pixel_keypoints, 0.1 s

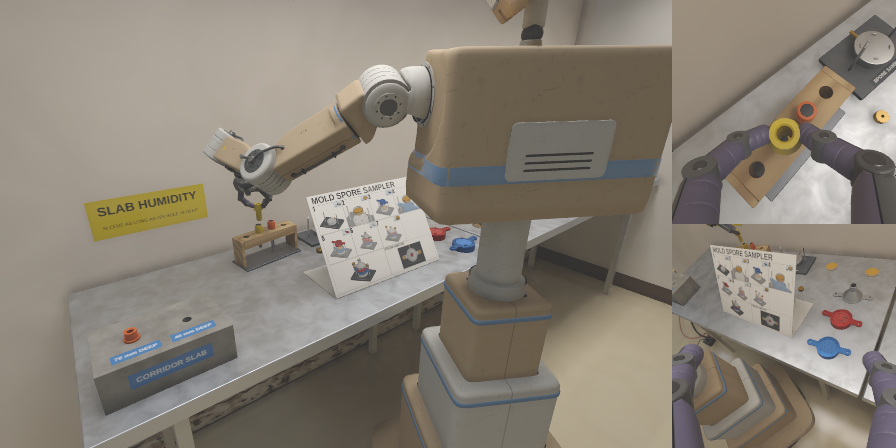R 630 -273 1076, -78 49 39, 42 -4 91, 126, tips 0 -74 146, 0 74 147. L -256 -63 1217, 4 51 86, 100 0 -5, 18, tips 0 18 146, 0 -16 146. Base. Camera 584, -1 -93 -37

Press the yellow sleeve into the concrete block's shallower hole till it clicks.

R759320501 L405444474414477478407478474t500489496i500516494 B500500500
